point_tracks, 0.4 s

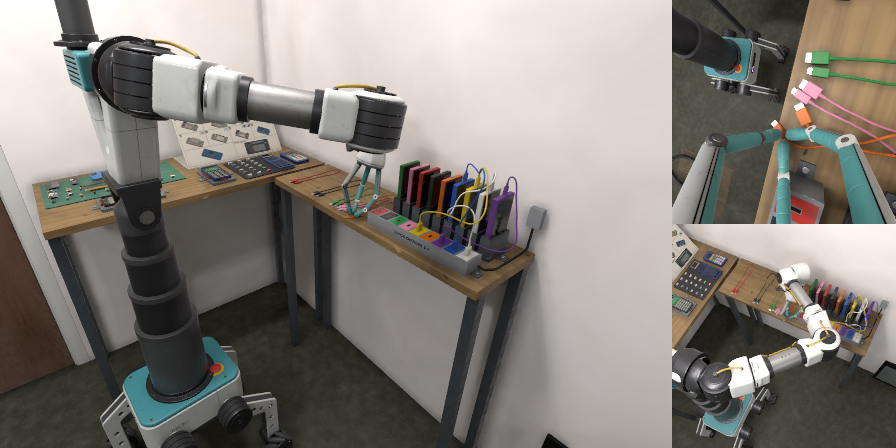R 52 -36 1109, -29 89 35, 89 11 45, 7, tips 0 -10 200, 9 5 199, -9 5 200. Base. Camera 1358, 0 -88 -47
0: (365.8, 172.2, 1.067)
1: (348.8, 210.2, 1.102)
2: (356.9, 211.3, 1.115)
3: (0.000, -0.010, 0.200)
4: (0.009, 0.005, 0.199)
5: (-0.009, 0.005, 0.200)
base: (0.000, 0.000, 0.000)

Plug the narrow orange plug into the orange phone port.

0: (368.4, 172.6, 1.057)
1: (349.7, 208.9, 1.103)
2: (358.6, 211.1, 1.110)
5: (-0.009, 0.005, 0.199)
